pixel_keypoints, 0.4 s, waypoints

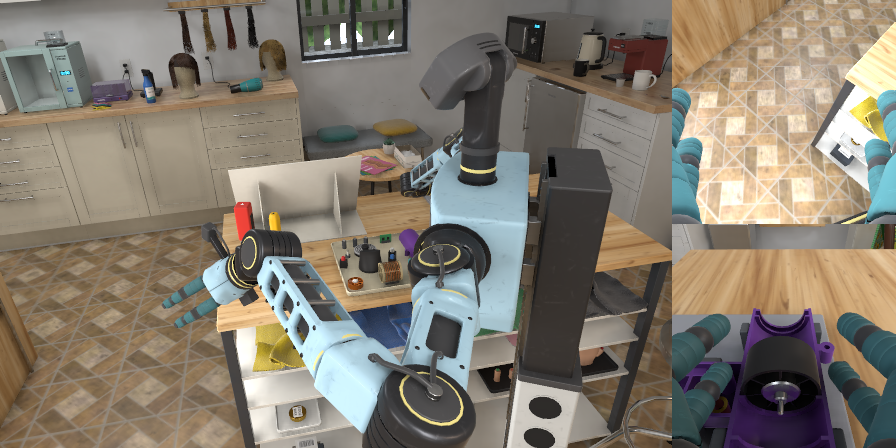R 461 -112 1691, 97 9 24, 18 44 -88, 66, tips 19 -41 131, 19 41 131, -19 39 132, -19 -45 131. L -220 117 839, -59 35 73, 62 -40 68, 112, tips 19 66 131, 19 -66 131, -19 -66 131, -19 66 131. Base. Camera 793, -6 -89 -46

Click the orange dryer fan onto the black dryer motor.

R601431491626429494639445488t500500500i500500500m500500499r500504500 L402572500t500500500r500500500 B500500500
